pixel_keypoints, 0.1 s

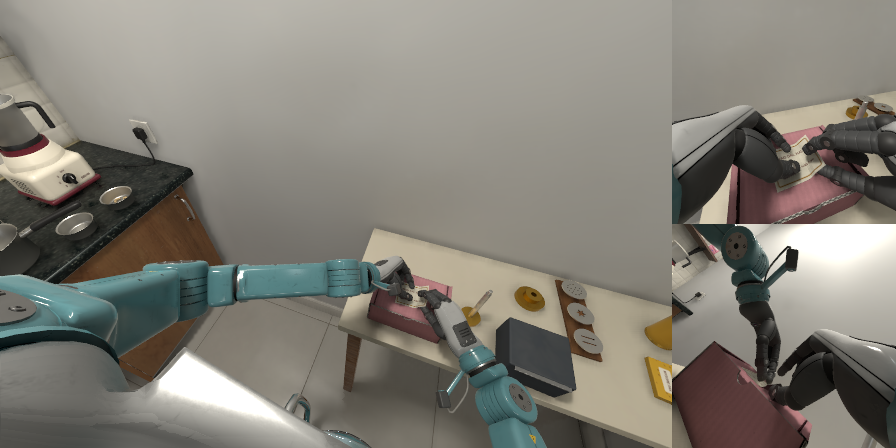R 200 177 610, -26 -16 95, -19 -96 -21, 8, tips 14 29 123, 15 63 125, 7 42 72. L 177 159 641, 61 68 41, -33 69 -64, 8, tips 15 -30 125, 16 -62 125, 6 -43 74. Base. Camera 1469, 0 -69 -73

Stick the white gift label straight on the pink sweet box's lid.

R625660488589628491587607489t502494501i501500500m500501501 L545552505570608501572589509t497503500i498492501m500500500 B500500500
